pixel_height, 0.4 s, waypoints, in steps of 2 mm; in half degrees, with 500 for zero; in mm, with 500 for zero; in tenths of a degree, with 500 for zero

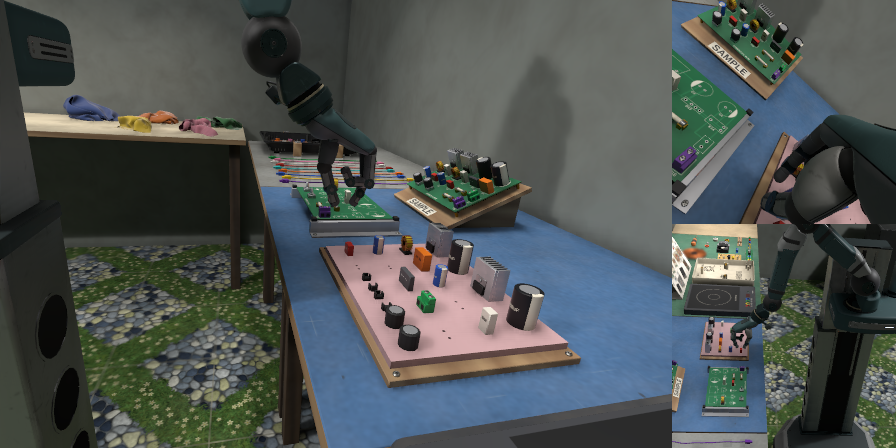R 26 157 580, 2 100 2, 98 -2 19, 6, tips 15 31 124, 15 61 125, 6 44 74. Base. Camera 1044, 3 33 94, 100 -8 0

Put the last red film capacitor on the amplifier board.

R344197444501500500501t500500500i500501500m500500500 B442500509
